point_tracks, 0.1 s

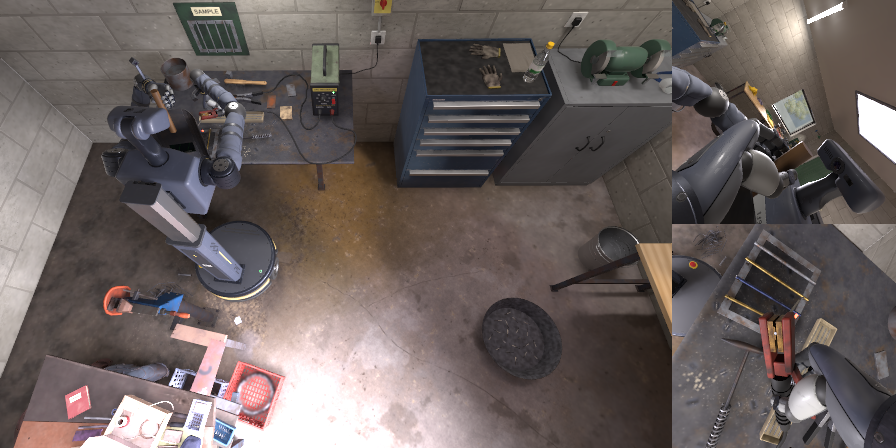R -622 -601 1739, 65 40 65, -75 16 64, 23, tips 15 27 125, 21 65 126, 3 64 125, -12 58 122, -27 61 109. L -707 -496 1284, 18 77 -62, -98 17 -7, 21, tips 16 -28 124, 20 -65 126, 5 -65 126, -12 -64 122, -28 -59 108. Base. Camera 2280, -1 -41 -91
0: (199.6, 97.5, 1.661)
1: (222.1, 110.4, 1.725)
2: (218.0, 113.5, 1.753)
3: (0.015, 0.027, 0.125)
4: (0.021, 0.065, 0.126)
5: (0.003, 0.064, 0.125)
6: (-0.012, 0.058, 0.122)
7: (-0.027, 0.061, 0.109)
10: (162.5, 83.6, 1.358)
11: (152.5, 99.4, 1.282)
12: (163.1, 97.9, 1.285)
13: (0.016, -0.028, 0.124)
14: (0.020, -0.065, 0.126)
15: (0.005, -0.065, 0.126)
16: (-0.012, -0.064, 0.122)
17: (-0.028, -0.059, 0.108)
base: (0.000, 0.000, 0.000)

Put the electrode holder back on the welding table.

0: (198.7, 96.7, 1.668)
1: (220.4, 110.1, 1.737)
2: (217.7, 112.1, 1.755)
3: (0.014, 0.051, 0.117)
4: (0.021, 0.051, 0.122)
5: (0.004, 0.056, 0.122)
6: (-0.012, 0.056, 0.121)
7: (-0.027, 0.060, 0.109)
10: (162.3, 83.7, 1.357)
11: (154.2, 99.1, 1.282)
12: (161.0, 98.1, 1.283)
13: (0.019, -0.064, 0.108)
14: (0.020, -0.044, 0.118)
15: (0.005, -0.056, 0.123)
16: (-0.012, -0.059, 0.120)
